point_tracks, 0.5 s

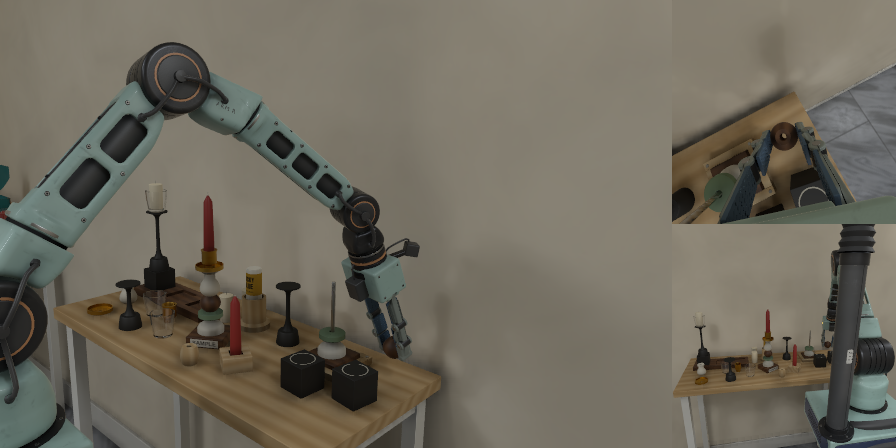R 106 220 1054, 27 87 41, 58 19 -79, 41. Base. Camera 517, 3 -98 -22
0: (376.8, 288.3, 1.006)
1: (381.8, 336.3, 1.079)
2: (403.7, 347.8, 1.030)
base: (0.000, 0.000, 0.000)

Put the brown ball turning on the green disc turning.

0: (373.7, 226.1, 0.996)
1: (379.7, 279.3, 1.066)
2: (398.9, 286.6, 1.026)
